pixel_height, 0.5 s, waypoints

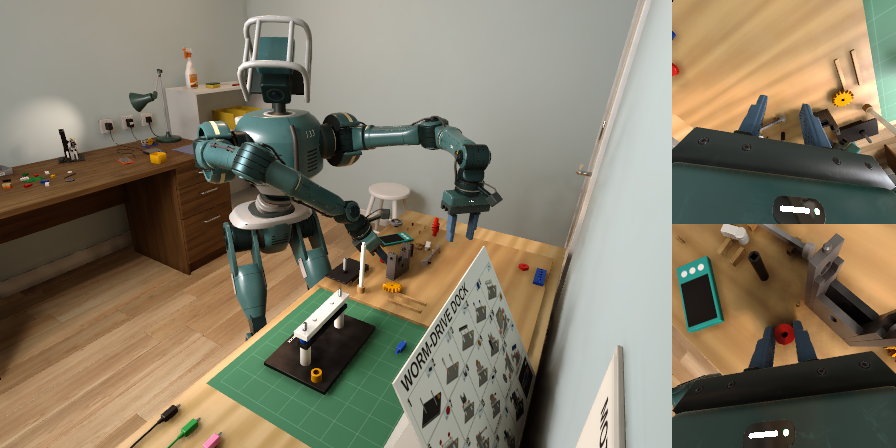R 163 611 1074, 59 78 19, 30 0 -95, 26. L 334 467 945, 0 100 1, -97 0 -24, 46. Base. Camera 637, 1 42 91, 100 -3 0

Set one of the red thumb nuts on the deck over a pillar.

R375241077500503500474 B500500500
